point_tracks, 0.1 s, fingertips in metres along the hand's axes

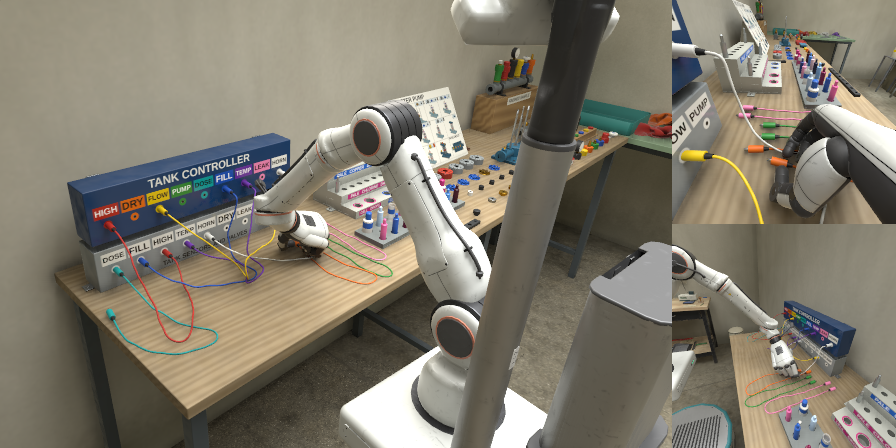R -111 62 1479, -29 54 79, 88 -18 44, 6, tips 25 47 155, 25 86 156, 9 61 105, -14 57 94, -30 55 84. Base. Camera 746, 6 -88 -46
0: (306.4, 222.1, 1.384)
1: (292.2, 245.7, 1.474)
2: (300.4, 243.9, 1.485)
3 thumb: (0.025, 0.047, 0.155)
4 index: (0.025, 0.086, 0.156)
5 middle: (0.009, 0.061, 0.105)
6 ring: (-0.014, 0.057, 0.094)
7 little: (-0.030, 0.055, 0.084)
base: (0.000, 0.000, 0.000)

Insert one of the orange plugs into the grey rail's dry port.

0: (306.4, 222.9, 1.386)
1: (292.0, 246.6, 1.475)
2: (300.2, 244.8, 1.487)
3 thumb: (0.025, 0.048, 0.155)
4 index: (0.024, 0.087, 0.157)
5 middle: (0.009, 0.061, 0.106)
7 little: (-0.030, 0.055, 0.085)
